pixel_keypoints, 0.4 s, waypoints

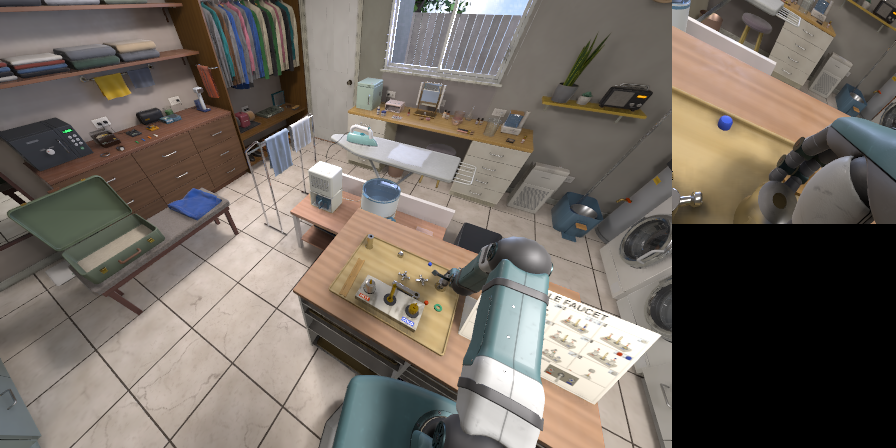R 479 261 999, -15 57 80, 71 -50 49, 40, tips 15 17 125, 24 71 126, 6 72 126. Base. Camera 941, 0 -70 -71

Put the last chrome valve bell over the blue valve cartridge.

R622567490603589495609579487t501512498i500497500m500494499 B500500500
